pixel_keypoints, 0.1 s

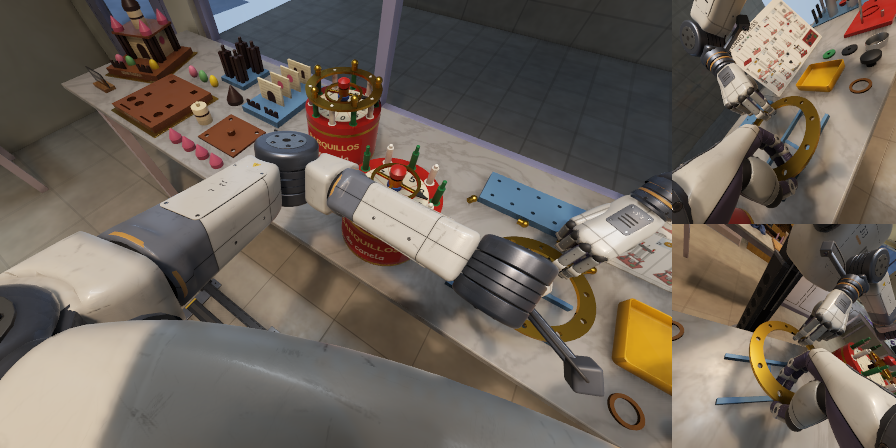R 423 75 480, -3 55 83, -91 34 -26, 21, tips 15 29 124, 24 64 125, 7 65 125, -10 42 56, -22 42 51. L 272 132 443, 3 54 84, -90 37 -21, 21, tips 15 -28 124, 24 -64 125, 6 -64 125, -10 -43 56, -22 -42 51. Camera 551, 0 -54 -84

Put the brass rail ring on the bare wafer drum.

R825441381754512402744519409t501514496i499494498m499492497r500500500l500500500 L730514364667577401680568395t501484495i499509497m500507497r500500500l500500500
